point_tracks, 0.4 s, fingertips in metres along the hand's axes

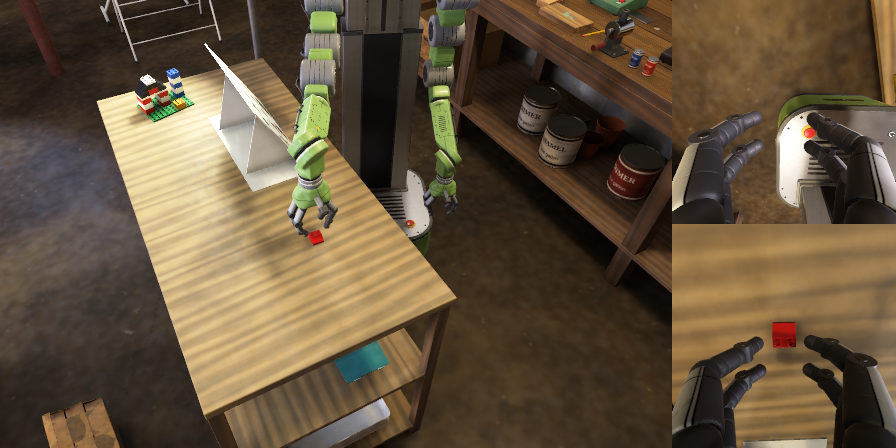R -60 -1 1393, 1 68 73, -90 32 -29, 45, tips 18 -30 147, 18 31 147, -18 30 146, -18 -30 146. L 390 -57 1993, 2 68 73, -100 5 -2, 49, tips 18 33 146, 18 -33 146, -18 -33 146, -18 33 146. Base. Camera 1865, -2 -68 -73
0: (310.1, 189.6, 1.306)
1: (323.4, 218.6, 1.403)
2: (301.1, 226.6, 1.384)
3 thumb: (0.018, -0.030, 0.147)
4 index: (0.018, 0.031, 0.147)
5 middle: (-0.018, 0.030, 0.146)
6 ring: (-0.018, -0.030, 0.146)
10: (442.2, 184.7, 1.905)
11: (428.9, 208.4, 1.992)
12: (447.1, 207.5, 1.994)
13 thumb: (0.018, 0.033, 0.146)
14 index: (0.018, -0.033, 0.146)
15 middle: (-0.018, -0.033, 0.146)
16 ring: (-0.018, 0.033, 0.146)
base: (0.000, 0.000, 0.000)

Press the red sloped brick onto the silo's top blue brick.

0: (309.5, 189.3, 1.307)
1: (322.8, 218.4, 1.403)
2: (300.6, 226.3, 1.385)
5 middle: (-0.018, 0.030, 0.147)
6 ring: (-0.018, -0.029, 0.146)
10: (442.2, 184.7, 1.905)
11: (428.8, 208.4, 1.992)
12: (447.2, 207.6, 1.993)
